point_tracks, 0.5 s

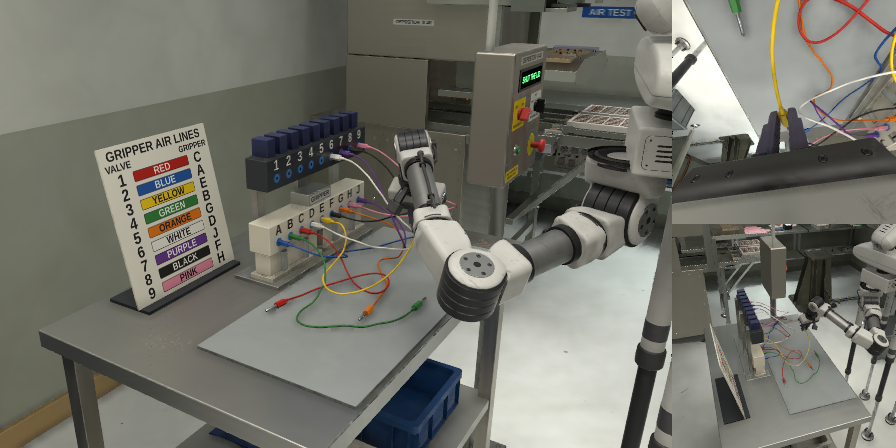R 184 8 1398, 16 71 69, -92 -16 37, 13. Base. Camera 652, 0 -93 -35
0: (415.4, 185.6, 1.315)
1: (426.5, 227.9, 1.392)
2: (412.1, 225.4, 1.404)
base: (0.000, 0.000, 0.000)

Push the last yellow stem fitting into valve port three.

0: (404.5, 122.9, 1.281)
1: (400.5, 167.8, 1.369)
2: (391.3, 168.3, 1.366)
